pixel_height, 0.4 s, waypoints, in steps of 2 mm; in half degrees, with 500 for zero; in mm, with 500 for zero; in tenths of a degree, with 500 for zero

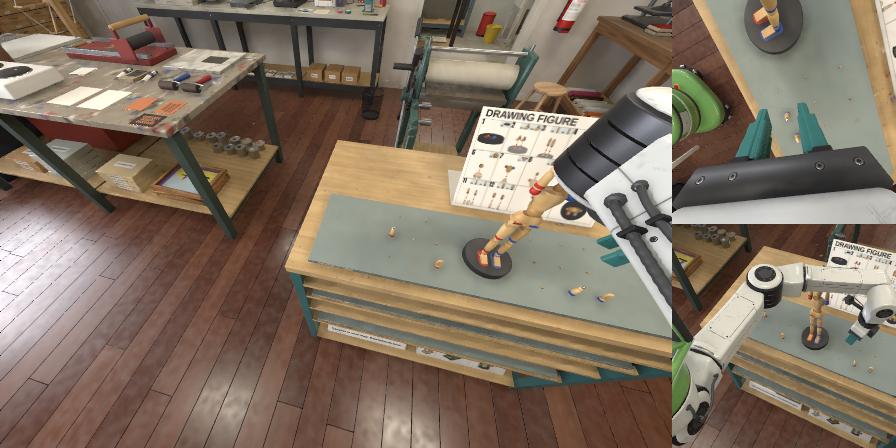R 558 401 245, -20 97 10, 46 0 89, 36. Base. Camera 1421, 0 79 62, 100 0 0

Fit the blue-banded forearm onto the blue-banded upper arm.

R586284453502505503500 B500500500
